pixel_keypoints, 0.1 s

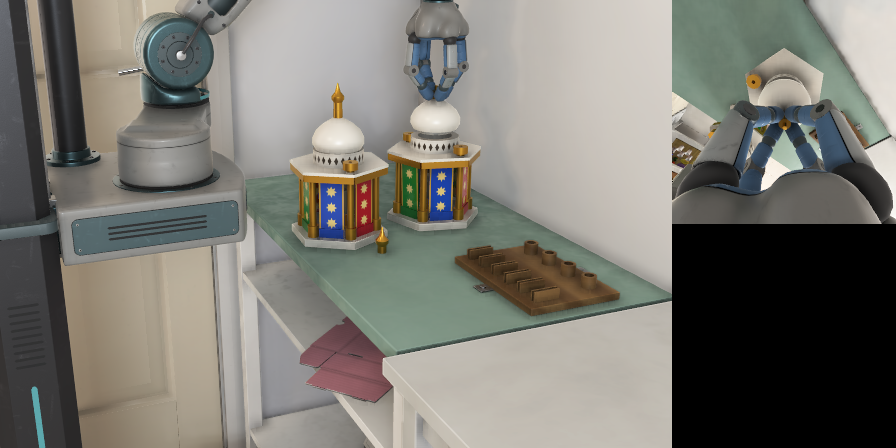R 181 -243 1625, 1 95 32, 39 30 -87, 10, tips 0 -14 157, 15 0 157, 0 15 157, -14 0 157. Base. Camera 1304, -1 -95 -33

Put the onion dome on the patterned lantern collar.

R600205501595303498600306504t500518490i472500481m500471482r527500482 B500500500
